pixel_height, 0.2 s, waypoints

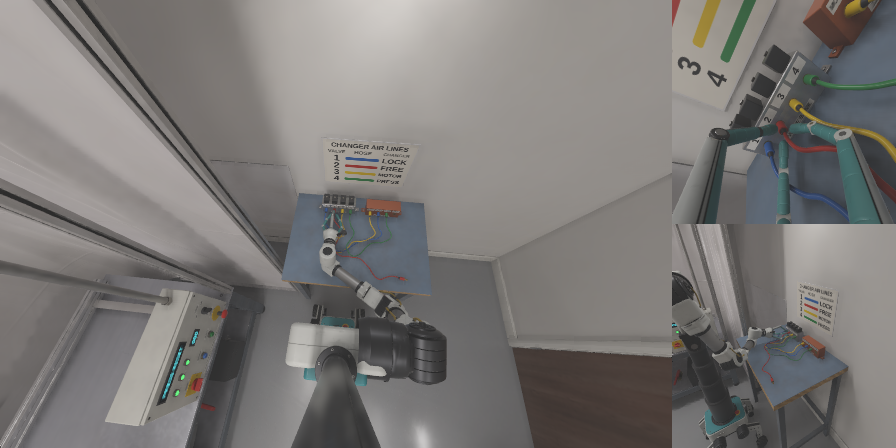R -14 1106 614, 9 31 95, -3 95 -31, 21, tips 0 -17 199, 15 8 199, -14 8 199. Base. Camera 1150, 0 89 45, 100 0 0

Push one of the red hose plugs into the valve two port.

R333213044500500500502t500500500i501501500m499501500
